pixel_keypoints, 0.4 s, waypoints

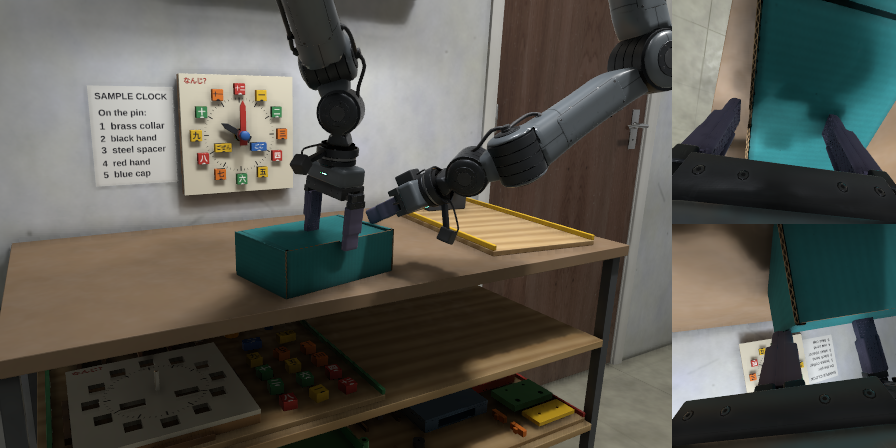R 74 -17 1021, -72 34 61, -59 17 -79, 0. L -10 15 933, -9 94 32, -63 -30 71, 94. Base. Camera 314, 1 -97 -23

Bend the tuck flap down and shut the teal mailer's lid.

R598422514555458524542466505 L492375484475472468503489498 B500500500
